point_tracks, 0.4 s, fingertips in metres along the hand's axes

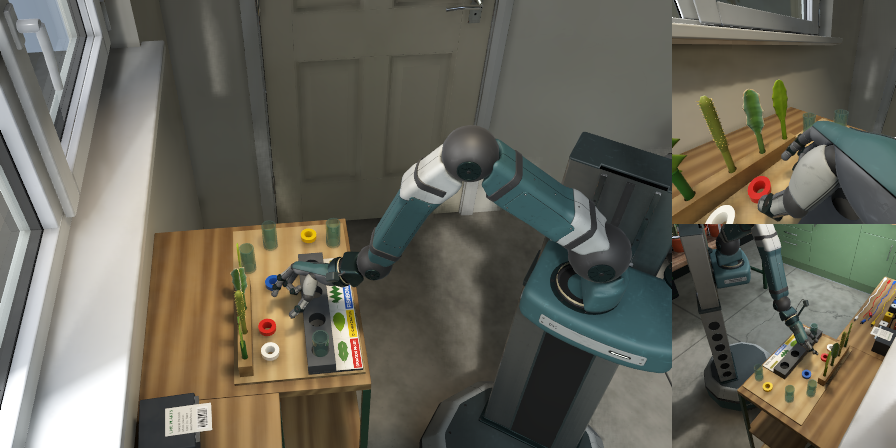R -114 173 1592, -58 79 21, -59 -58 56, 37, tips 15 11 125, 15 82 125, 6 43 74. Base. Camera 1358, 0 -69 -72
0: (314.8, 258.9, 1.567)
1: (291.0, 309.2, 1.576)
2: (277.0, 292.8, 1.608)
3 thumb: (0.015, 0.011, 0.125)
4 index: (0.015, 0.082, 0.125)
5 middle: (0.006, 0.043, 0.074)
base: (0.000, 0.000, 0.000)

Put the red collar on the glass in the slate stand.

0: (307.5, 267.5, 1.581)
1: (284.2, 317.5, 1.590)
2: (270.2, 301.2, 1.621)
4 index: (0.015, 0.083, 0.125)
